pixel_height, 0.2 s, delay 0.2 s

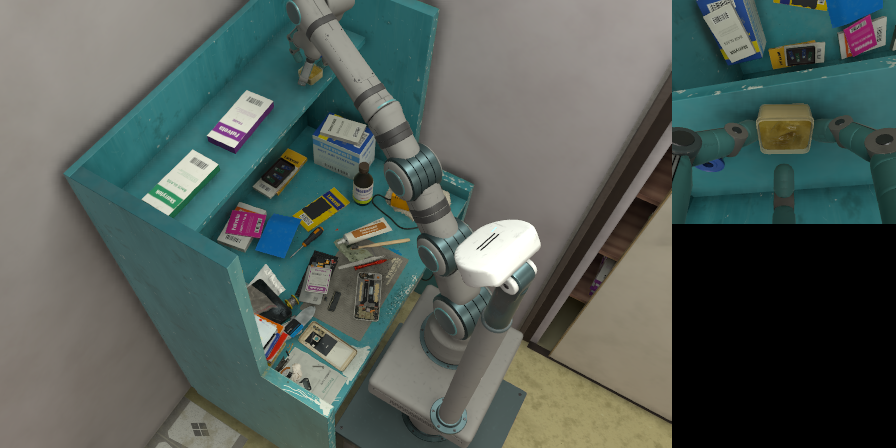R -83 1155 1243, -25 94 23, -93 -17 -32, 50, tips 0 -36 179, 33 20 179, -26 15 176. Camera 1677, -1 84 54, 100 1 0

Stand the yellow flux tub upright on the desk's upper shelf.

R306066519500500500485t500501500i498498499m500500500
